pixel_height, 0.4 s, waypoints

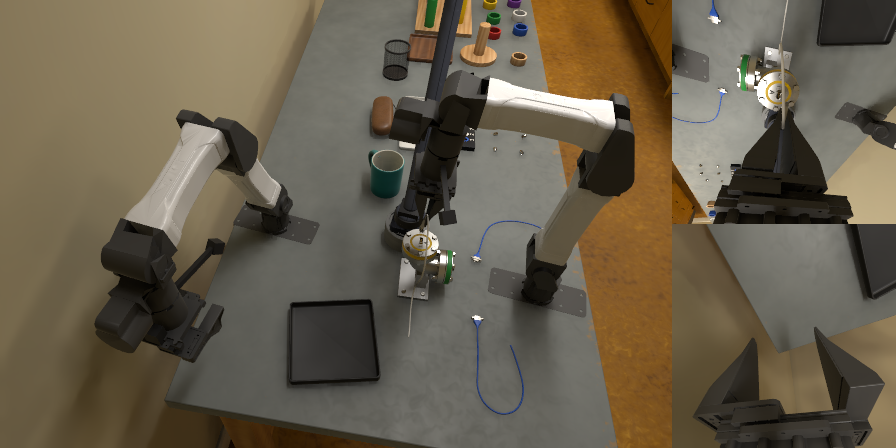R -243 767 432, 5 100 0, 94 -5 -33, 75. L 164 686 595, -8 100 2, -98 -8 17, 6. Camera 882, 0 76 65, 100 0 0

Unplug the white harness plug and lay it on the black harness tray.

L404220299506495547494
